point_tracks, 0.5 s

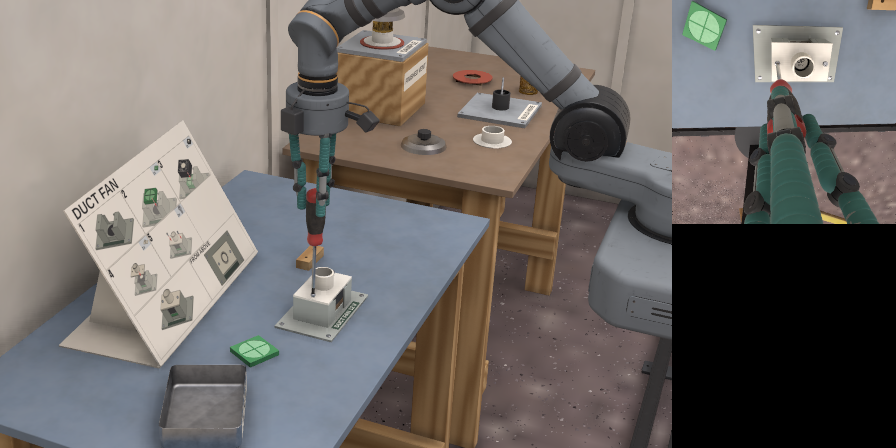R -34 -36 1687, -2 89 46, -35 -43 83, 31. Base. Camera 1792, 2 -89 -45
0: (315.9, 134.2, 1.633)
1: (320.0, 207.6, 1.666)
2: (309.8, 194.9, 1.708)
base: (0.000, 0.000, 0.000)

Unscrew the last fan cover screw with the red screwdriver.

0: (315.6, 134.1, 1.638)
1: (320.8, 201.1, 1.692)
2: (308.7, 200.7, 1.693)
